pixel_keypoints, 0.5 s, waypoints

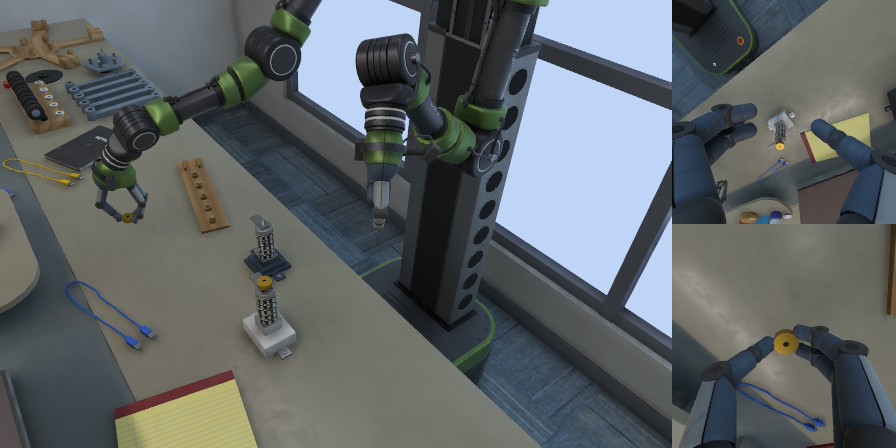R -490 -21 1245, -1 78 63, 99 -8 12, 19, tips 0 -18 145, 12 18 146, -12 18 147. L 68 -18 865, -1 78 63, -6 63 -77, 55, tips 0 37 134, 12 -35 135, -12 -36 135. Base. Camera 848, 1 -78 -63

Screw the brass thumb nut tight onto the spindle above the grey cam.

R268372454277443458288441457t500507498i500493498m500493498 L550310432544441434544398442t500500500i500500500m500500500 B500500500
